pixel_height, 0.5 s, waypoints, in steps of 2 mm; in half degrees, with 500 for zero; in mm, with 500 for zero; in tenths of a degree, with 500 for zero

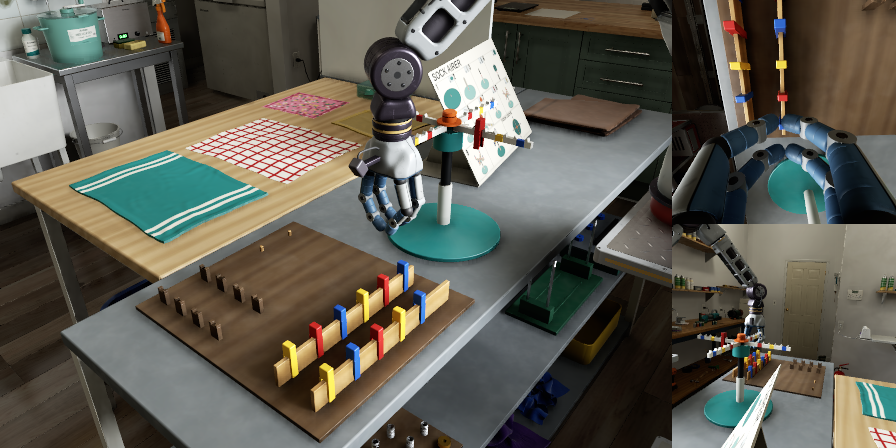R 73 471 842, 0 100 0, -74 0 67, 1, tips 19 -12 145, 18 5 145, -18 9 146, -18 -7 146. Base. Camera 1499, -2 49 87, 100 4 0

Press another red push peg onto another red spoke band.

R390221512500500499514t500495501i500512502m500508501r500490501 B500500500
